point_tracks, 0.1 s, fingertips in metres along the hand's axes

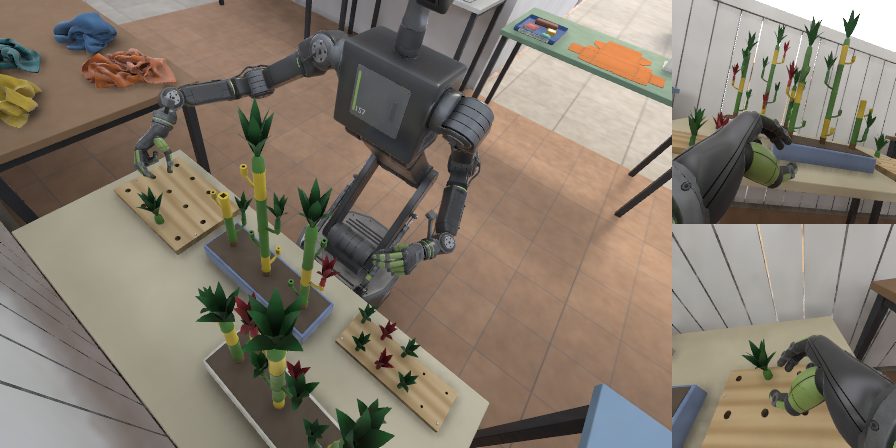R -530 -157 984, 27 93 24, -84 35 -42, 37, tips 15 21 124, 24 73 125, 6 73 125, -10 40 66, -21 39 60. L 121 95 959, -97 10 21, 17 -27 95, 28, tips 14 -25 125, 24 -68 125, 6 -69 125, -10 -41 66, -21 -40 59. Base. Camera 872, 13 -60 -79
0: (142.5, 130.8, 0.955)
1: (168.8, 168.1, 0.996)
2: (148.7, 173.4, 0.972)
3 thumb: (0.015, 0.021, 0.124)
4 index: (0.024, 0.073, 0.125)
5 middle: (0.006, 0.073, 0.125)
6 ring: (-0.010, 0.040, 0.066)
7 little: (-0.021, 0.039, 0.060)
10: (418.1, 252.1, 0.935)
11: (376.6, 252.6, 0.982)
12: (375.7, 258.6, 0.936)
13 thumb: (0.014, -0.025, 0.125)
14 index: (0.024, -0.068, 0.125)
15 middle: (0.006, -0.069, 0.125)
16 ring: (-0.010, -0.041, 0.066)
17 little: (-0.021, -0.040, 0.059)
base: (0.000, 0.000, 0.000)

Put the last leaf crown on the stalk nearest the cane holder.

0: (139.5, 147.9, 0.980)
1: (164.4, 184.0, 1.020)
2: (144.4, 189.2, 0.997)
10: (418.2, 252.3, 0.935)
11: (376.6, 252.7, 0.982)
12: (375.7, 258.8, 0.936)
13 thumb: (0.015, -0.025, 0.124)
17 little: (-0.021, -0.039, 0.059)
